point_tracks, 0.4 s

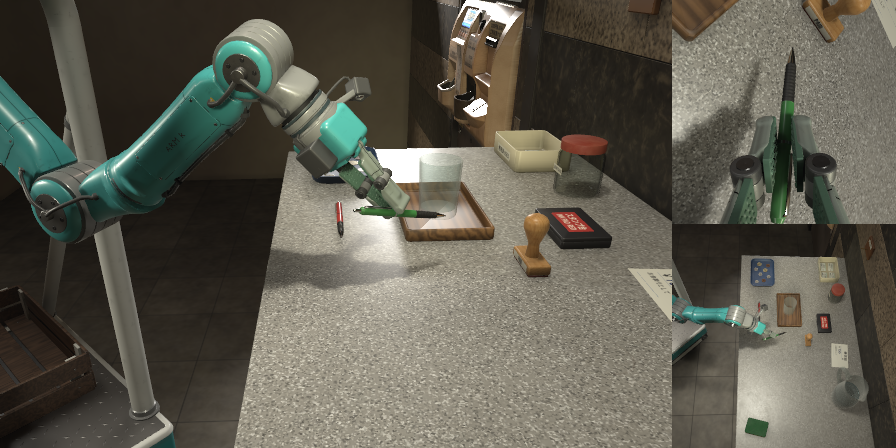R 68 -27 684, 69 67 29, 58 -27 -77, 10. Camera 360, -2 -91 -41
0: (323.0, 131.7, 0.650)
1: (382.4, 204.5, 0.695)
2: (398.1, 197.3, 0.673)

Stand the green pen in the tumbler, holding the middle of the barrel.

0: (355.1, 79.2, 0.662)
1: (407.4, 160.3, 0.697)
2: (420.4, 150.9, 0.692)
